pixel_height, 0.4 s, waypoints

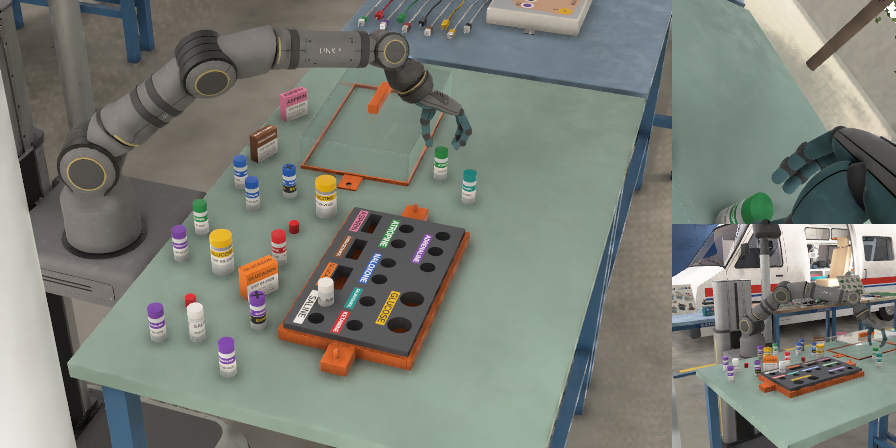R 184 1043 1731, 0 100 0, 100 0 0, 34, tips 13 16 105, 18 62 106, 4 63 105. Camera 1120, 0 58 82, 100 1 0

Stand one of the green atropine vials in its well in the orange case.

R441150056500500499485t500508500i500490500m500493500
